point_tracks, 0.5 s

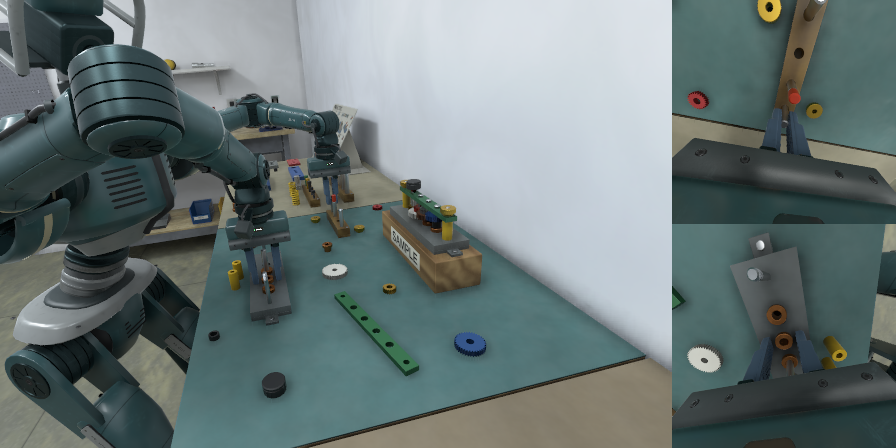R -136 100 722, 9 92 37, -97 16 -17, 33. L -12 -69 1040, 9 92 37, -97 16 -17, 9. Base. Camera 384, -8 -92 -37
0: (255.5, 217.0, 0.678)
1: (279.3, 271.4, 0.727)
2: (252.1, 276.4, 0.718)
10: (326.8, 156.3, 0.996)
11: (325.8, 199.2, 1.038)
12: (335.8, 197.7, 1.043)
base: (0.000, 0.000, 0.000)

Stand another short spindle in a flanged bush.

0: (259.0, 187.8, 0.634)
1: (284.1, 247.8, 0.683)
2: (255.2, 252.8, 0.675)
10: (322.9, 133.6, 0.961)
11: (323.6, 178.7, 1.004)
12: (330.8, 177.7, 1.008)
